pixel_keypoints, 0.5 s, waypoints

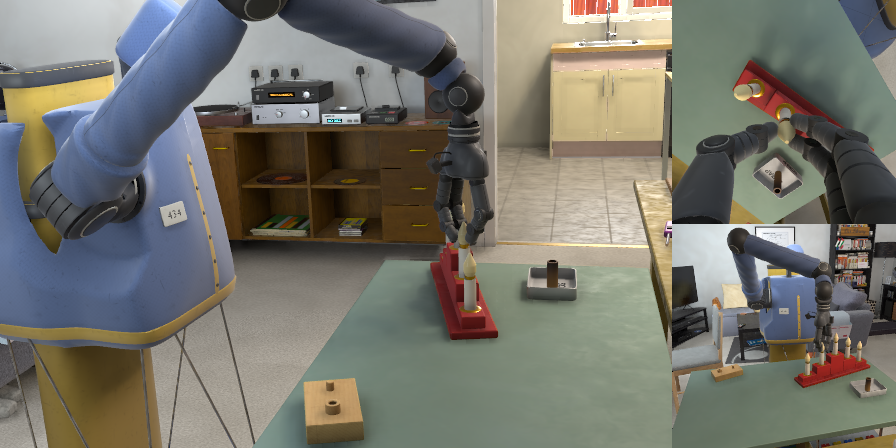R 248 15 1613, 5 96 26, -51 -20 84, 12, tips 0 -18 176, 15 17 178, -15 15 178. Camera 615, -6 -96 -26

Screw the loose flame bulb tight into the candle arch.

R624419500623512502627508496t500508497i500495498m500494498
